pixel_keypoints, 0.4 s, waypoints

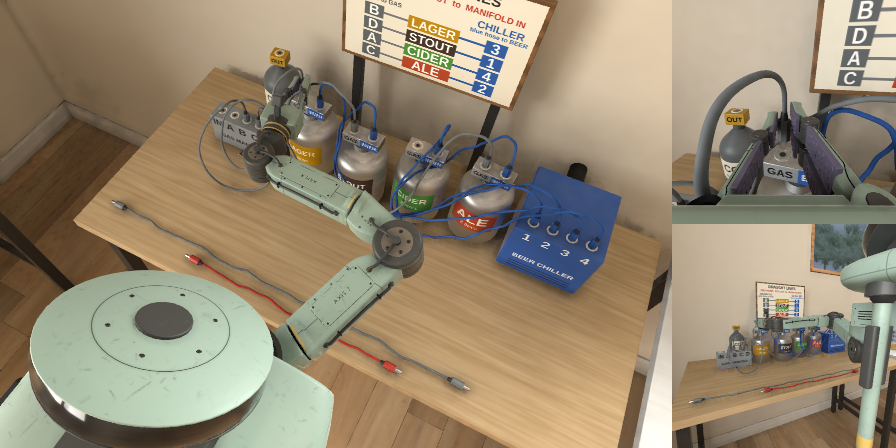R -84 -333 1244, 32 -81 49, 95 27 -17, 15. Base. Camera 1950, 1 -52 -85

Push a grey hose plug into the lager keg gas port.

R447351511460294505469296508
